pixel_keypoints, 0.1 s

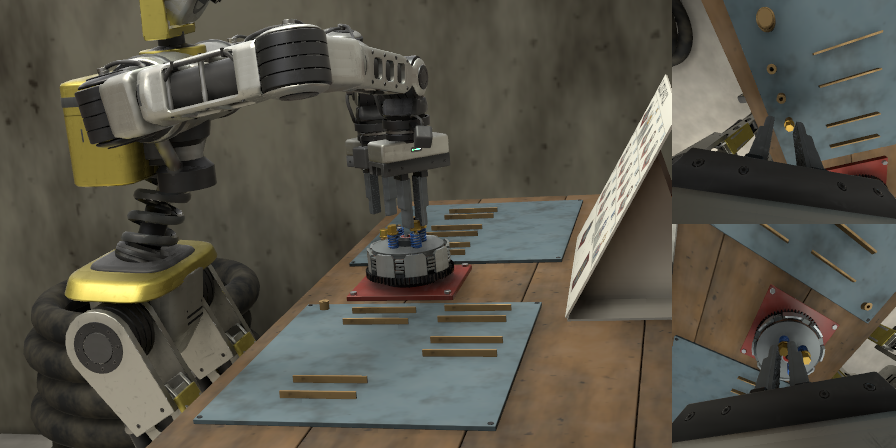R 116 -8 1661, 10 97 21, -90 18 -40, 12. L 81 -29 1949, 10 97 22, 68 9 -72, 28. Base. Camera 471, -10 -97 -22

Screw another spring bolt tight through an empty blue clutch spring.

R571374500586490499570496500 L540373500555476500536472500 B500500500
